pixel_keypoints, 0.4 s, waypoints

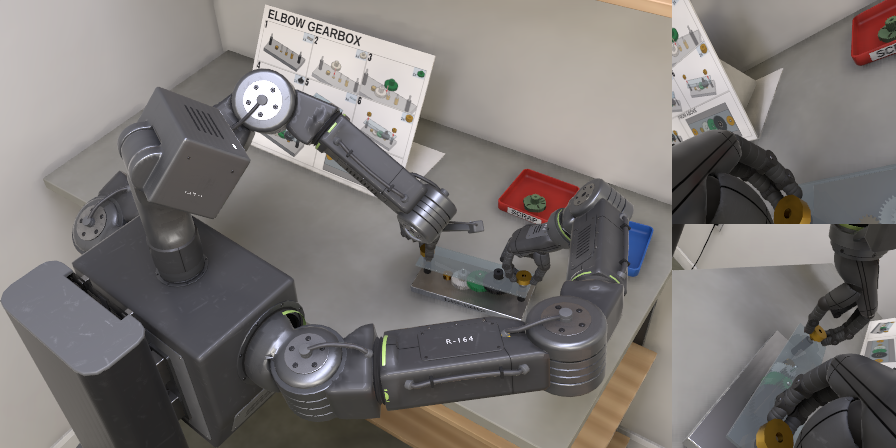R 313 87 1308, 8 72 69, -89 -26 37, 18, tips 13 24 105, 20 55 105, 5 54 105, -8 33 49, -18 33 45. L 160 44 1372, 9 72 68, 6 68 -73, 18, tips 13 -24 104, 21 -54 105, 5 -55 106, -8 -33 49, -18 -34 44. Base. Camera 1909, -8 -72 -69

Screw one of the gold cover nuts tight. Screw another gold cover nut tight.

R692498500691581500681571500t501521493i499492498m500490496r500501498l500501499 L589461499587544504591530495t501480493i498511497m500512495r499500500l500500499 B500500500
